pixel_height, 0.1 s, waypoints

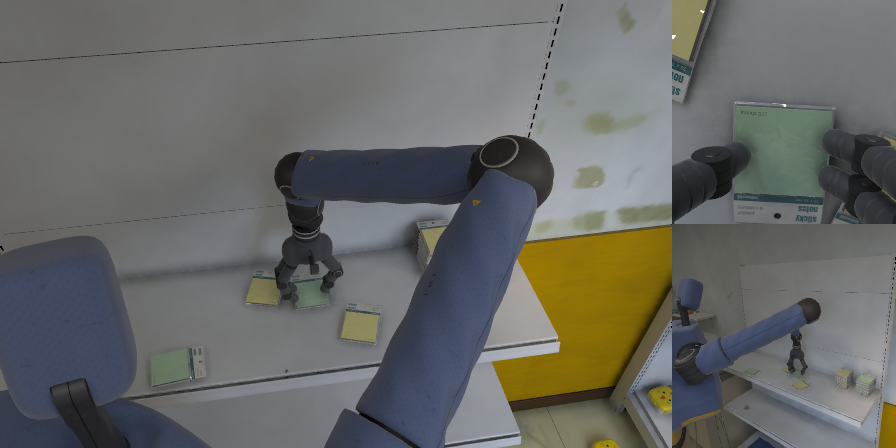R -69 1052 929, 0 100 0, -98 0 -18, 52, tips 0 -37 176, 15 38 178, -15 38 178. Base. Camera 1082, 0 67 74, 100 1 0

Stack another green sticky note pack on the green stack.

R308284041500502499485t500509498i500494500m500494500 B500500500
